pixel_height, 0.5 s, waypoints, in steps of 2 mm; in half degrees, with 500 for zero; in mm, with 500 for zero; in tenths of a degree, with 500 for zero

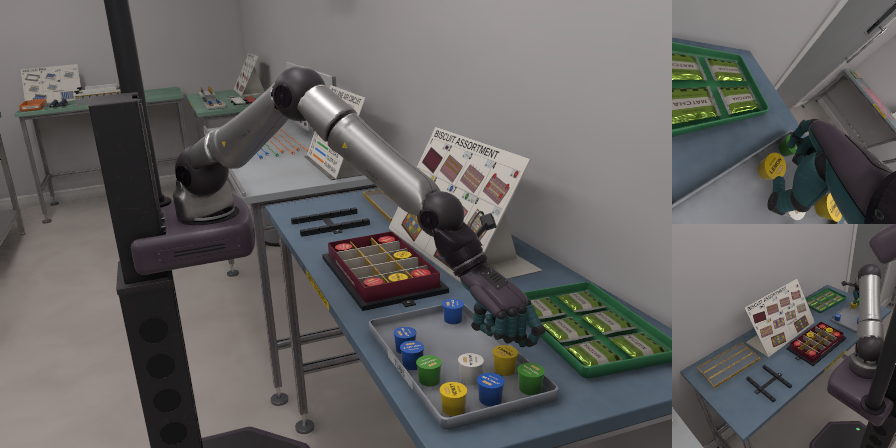R 238 553 908, 0 100 0, 72 0 -70, 29, tips 16 17 107, 16 77 107, 6 43 74, -10 40 66, -21 39 59. Base. Camera 1460, -3 34 94, 100 7 0

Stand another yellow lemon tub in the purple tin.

R504354442499500501501t500499500i500501500m500500500r500500500l500500499
